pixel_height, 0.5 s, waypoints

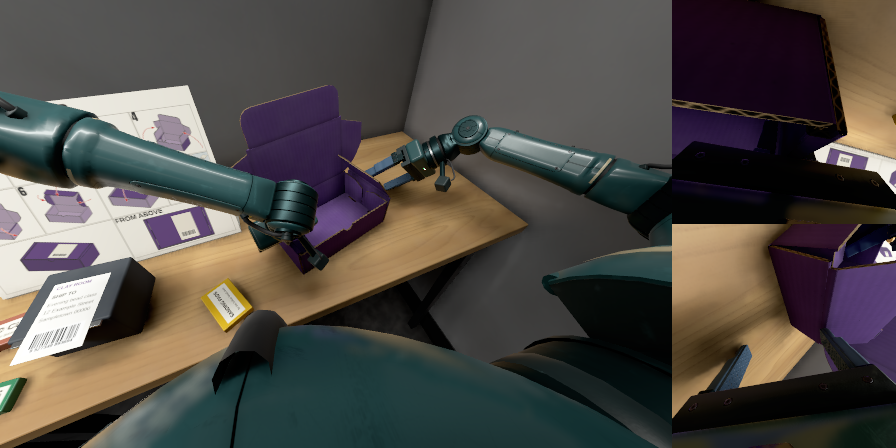R 112 344 466, -78 62 12, -60 -68 -43, 96. L -125 377 313, -32 82 47, -83 0 -56, 17. Base. Head -16 48. Camera 399, 0 74 68, 100 0 0

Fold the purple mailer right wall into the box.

R392158108489490495500 L279236014503502501499 B500500500 E502499
